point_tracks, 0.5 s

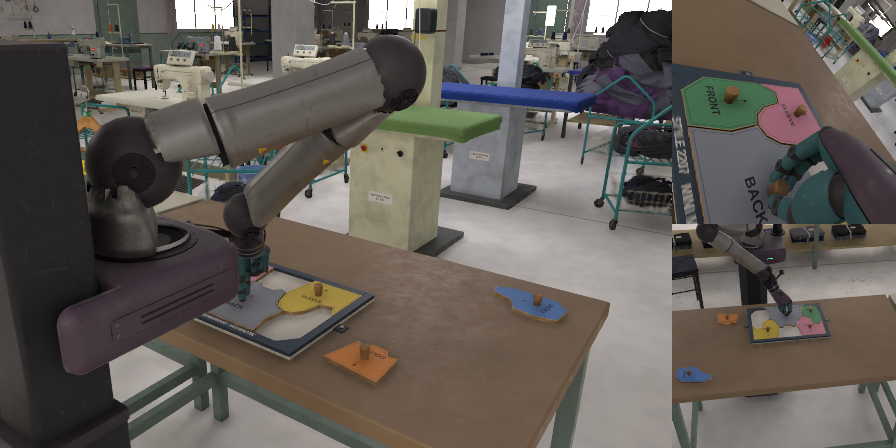R -187 134 1157, -3 93 38, -13 -38 92, 9, tips 15 35 124, 24 59 126, 5 58 126, -10 41 58, -21 38 54. Base. Camera 554, 1 -94 -33
0: (239.3, 234.9, 1.112)
1: (240.9, 293.9, 1.144)
2: (241.2, 287.0, 1.170)
3: (0.015, 0.035, 0.124)
4: (0.024, 0.059, 0.126)
5: (0.005, 0.058, 0.126)
6: (-0.010, 0.041, 0.058)
7: (-0.021, 0.038, 0.054)
base: (0.000, 0.000, 0.000)

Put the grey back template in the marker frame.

0: (239.4, 235.3, 1.113)
1: (240.3, 295.5, 1.140)
2: (240.7, 286.8, 1.173)
3: (0.015, 0.030, 0.124)
4: (0.024, 0.064, 0.127)
5: (0.005, 0.063, 0.126)
6: (-0.010, 0.040, 0.058)
7: (-0.020, 0.038, 0.054)
